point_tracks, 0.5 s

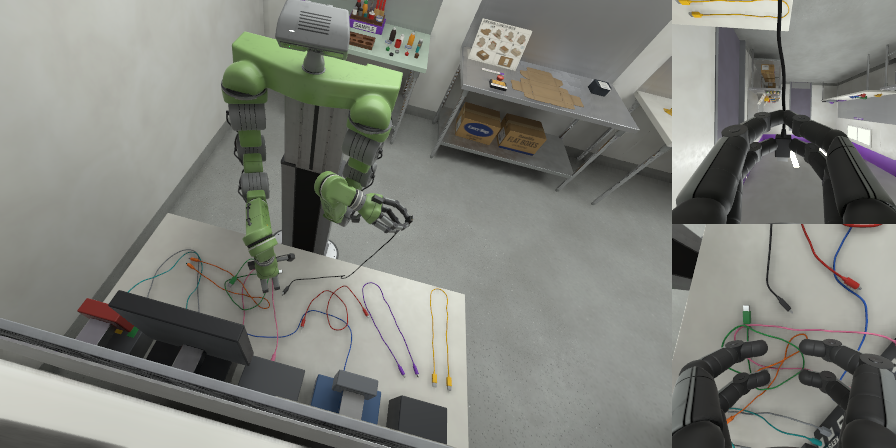R -226 185 1046, -7 55 83, 27 82 -51, 30, tips 19 -23 131, 18 23 131, -18 23 131, -18 -23 131. L 204 -3 949, 87 40 28, 18 -79 59, 0, tips 19 4 146, 18 -5 146, -18 -15 145, -18 14 146. Base. Camera 1124, 14 -57 -81
0: (264.8, 261.4, 0.946)
1: (267.8, 270.5, 1.059)
2: (270.1, 283.8, 1.033)
3: (0.019, -0.023, 0.131)
4: (0.018, 0.023, 0.131)
5: (-0.018, 0.023, 0.131)
6: (-0.018, -0.023, 0.131)
10: (368.4, 205.6, 0.915)
11: (401.1, 219.4, 0.955)
12: (400.8, 224.5, 0.943)
13: (0.019, 0.004, 0.146)
14: (0.018, -0.005, 0.146)
15: (-0.018, -0.015, 0.145)
16: (-0.018, 0.014, 0.146)
base: (0.000, 0.000, 0.000)

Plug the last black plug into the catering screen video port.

0: (267.4, 262.5, 0.944)
1: (271.2, 271.8, 1.056)
2: (272.5, 285.4, 1.029)
4: (0.018, 0.024, 0.131)
5: (-0.018, 0.024, 0.130)
10: (368.5, 205.4, 0.915)
11: (401.1, 219.1, 0.955)
12: (400.8, 224.2, 0.944)
13: (0.019, -0.034, 0.116)
14: (0.018, 0.046, 0.096)
15: (-0.018, 0.036, 0.104)
16: (-0.018, -0.037, 0.102)
